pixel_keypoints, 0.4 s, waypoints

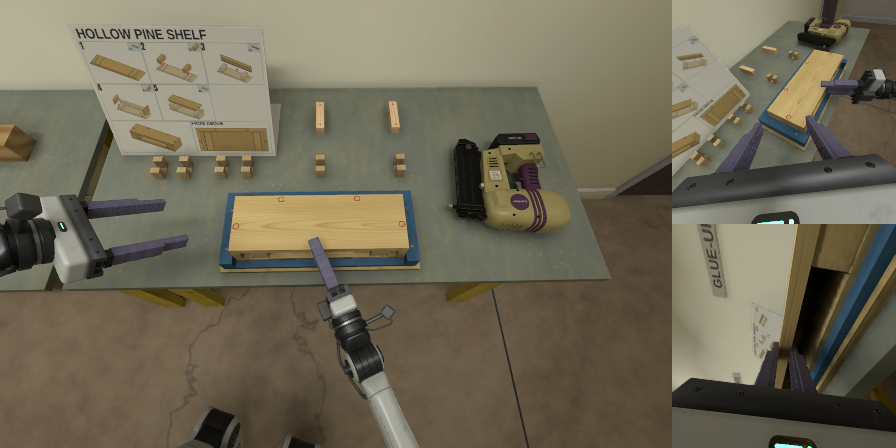R -46 50 699, -39 -84 37, -1 40 92, 19. L -306 -2 566, 58 -14 80, 62 72 -32, 80. Base. Camera 738, 1 -41 -91

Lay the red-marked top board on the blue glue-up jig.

R499605500478525490479538510 L253514499 B500500500
